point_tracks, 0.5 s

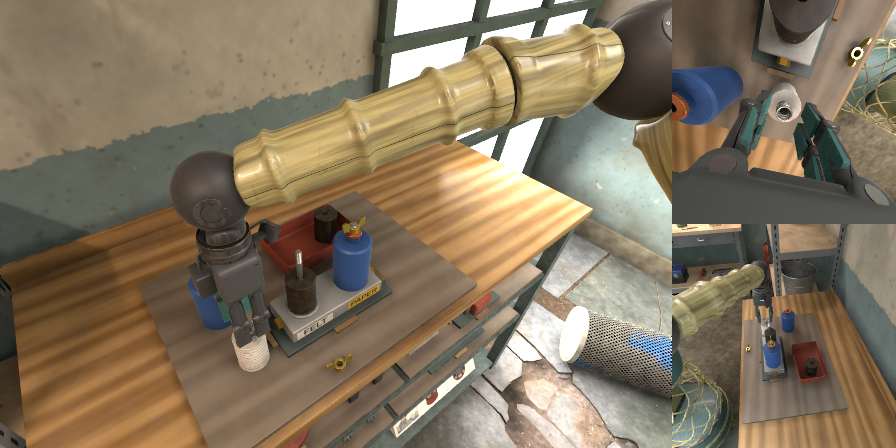R -137 141 552, -1 77 64, 59 53 -62, 41. Camera 593, 1 -76 -65
0: (229.5, 260.9, 0.475)
1: (234.8, 303.5, 0.571)
2: (252.4, 331.4, 0.533)

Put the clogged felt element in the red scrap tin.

0: (280.2, 210.1, 0.499)
1: (272.5, 253.7, 0.604)
2: (302.0, 289.3, 0.548)
